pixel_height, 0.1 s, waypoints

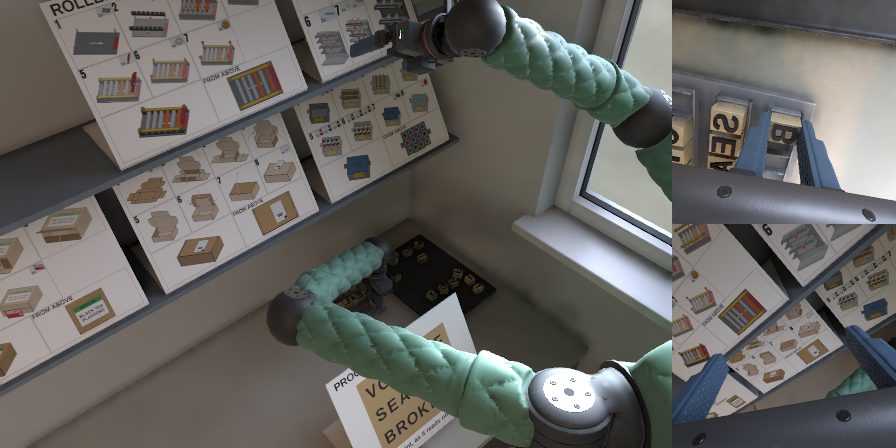R 58 498 981, -61 51 60, 79 46 41, 110. L 46 1408 1200, 0 100 0, 54 0 -84, 25. Base. Camera 1442, -3 67 74, 100 5 0

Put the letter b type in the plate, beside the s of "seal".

R383056945499500499500 L374300034500499500511 B500500500
